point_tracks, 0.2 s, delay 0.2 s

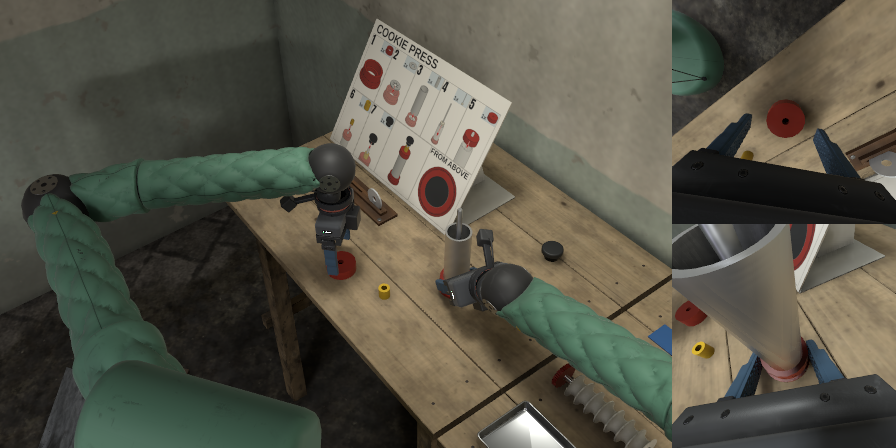R 230 104 1441, -24 -2 97, 93 -30 22, 60. L 6 52 1478, 7 72 69, 24 -69 69, 86. Base. Camera 1117, -7 -72 -69
0: (484.1, 284.4, 1.324)
1: (437.8, 285.0, 1.432)
2: (475.7, 271.4, 1.450)
10: (333.3, 204.5, 1.395)
11: (344.2, 231.0, 1.515)
12: (331.2, 270.0, 1.442)
base: (0.000, 0.000, 0.000)

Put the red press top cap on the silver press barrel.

0: (483.9, 284.3, 1.325)
1: (440.0, 284.1, 1.433)
2: (473.2, 272.2, 1.449)
10: (334.7, 215.7, 1.418)
11: (344.9, 242.7, 1.534)
12: (332.8, 278.2, 1.467)
base: (0.000, 0.000, -0.001)
